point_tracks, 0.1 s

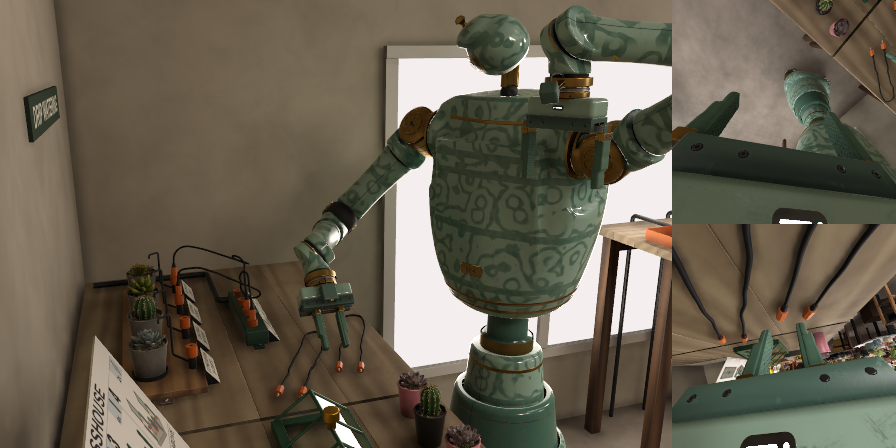R -2 242 1315, 22 86 -47, 95 -8 31, 32. L 355 -76 1014, 1 97 25, -64 -19 74, 110. Base. Camera 613, -1 -97 -25
0: (321.7, 288.5, 1.371)
1: (322.1, 343.3, 1.307)
2: (346.2, 339.8, 1.323)
10: (566.4, 97.0, 0.983)
11: (524.6, 169.3, 1.062)
12: (599.3, 180.2, 0.965)
base: (0.000, 0.000, 0.000)

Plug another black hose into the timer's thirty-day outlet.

0: (321.9, 289.8, 1.370)
1: (322.3, 344.7, 1.306)
2: (346.5, 341.2, 1.322)
10: (566.2, 97.0, 0.984)
11: (524.5, 169.3, 1.062)
12: (599.1, 180.1, 0.966)
